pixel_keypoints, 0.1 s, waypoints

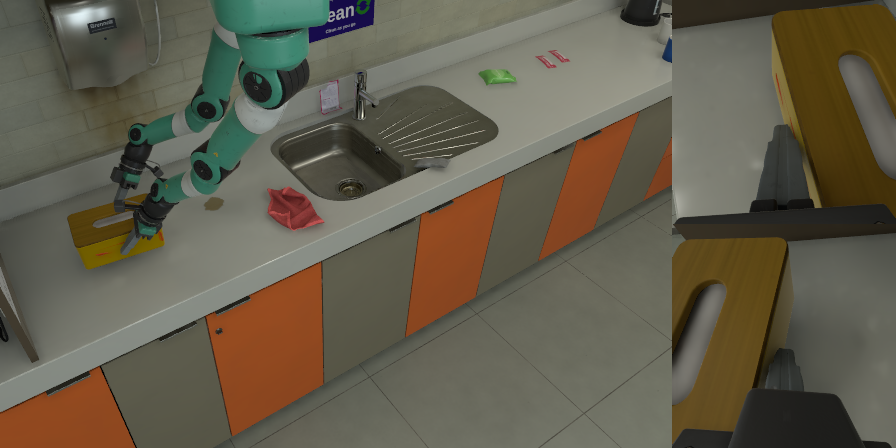R -627 -26 1704, -40 89 19, -55 -40 73, 0. L -561 68 1609, -60 61 52, -29 -77 56, 0. Base. Camera 2132, 0 -74 -67

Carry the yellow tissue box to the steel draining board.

R293428499280489496277484500 L309493500288526502289539500 B429488499
